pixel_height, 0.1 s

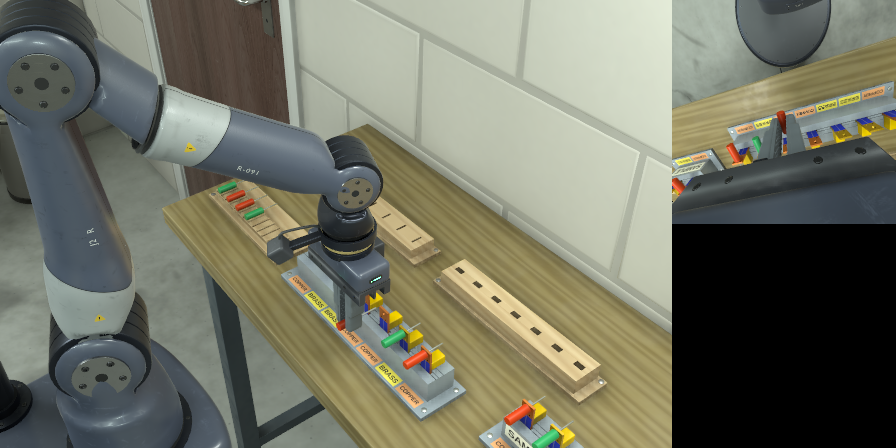R -16 737 729, -2 100 -1, -57 -1 82, 10. Base. Camera 827, -3 62 78, 100 4 0

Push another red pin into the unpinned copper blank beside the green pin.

R353321086499500500490 B500500500
